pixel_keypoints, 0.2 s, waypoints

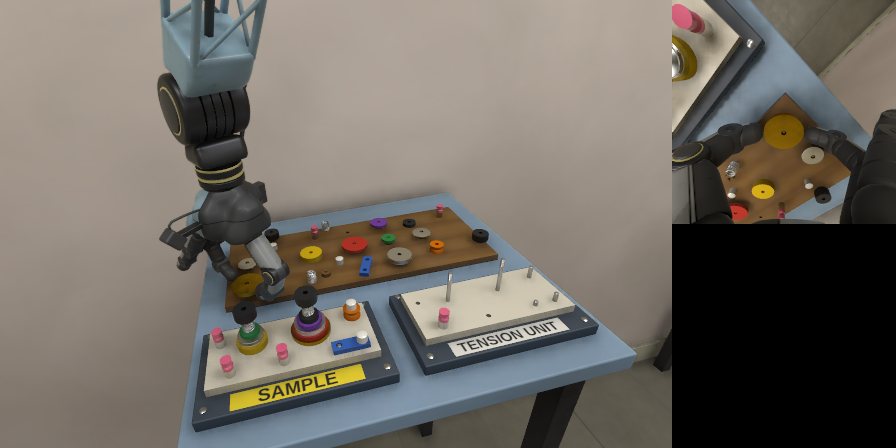R -141 95 578, 6 86 51, -80 -27 54, 52, tips 0 -39 161, 30 123 159, 0 37 164, -30 125 157. Base. Camera 382, -8 -86 -50

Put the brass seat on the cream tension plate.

R395491497424600501397577496t500503499i500501499m500496497r500499500 B499500500
